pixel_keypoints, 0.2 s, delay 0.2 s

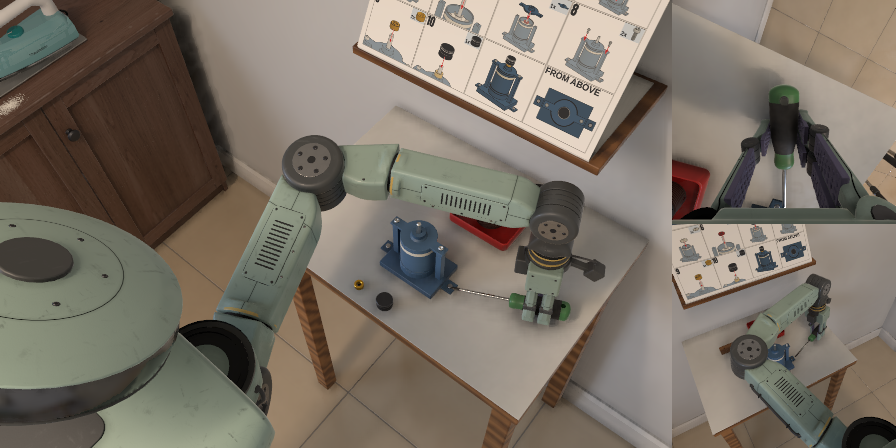R 348 139 1134, 13 63 76, -33 75 -57, 30. Base. Camera 1064, -10 -58 -81

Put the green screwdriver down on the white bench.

R716535518711593506715607519 B500500500
